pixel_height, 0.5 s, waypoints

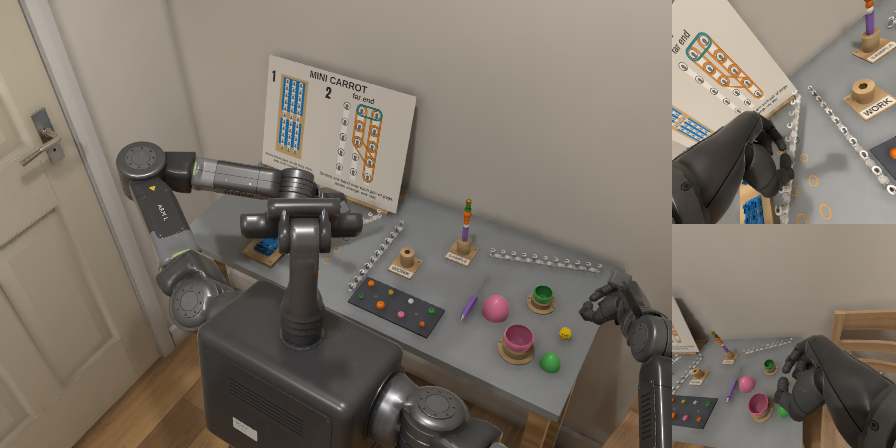R 384 912 742, -51 71 49, 69 -1 72, 0, tips 18 36 106, 19 58 107, 6 43 75, -10 40 66, -22 39 60. L -63 1057 1107, -1 100 0, -52 0 -85, 0, tips 18 -35 107, 19 -55 108, 6 -45 63, -10 -42 56, -22 -41 51. Base. Camera 1132, -4 69 73, 100 5 0

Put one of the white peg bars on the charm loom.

R585303221t500500500i500500500m500500500r500500500 L321223075500571500500t501491495i501508496m500500500r500500500l500500500
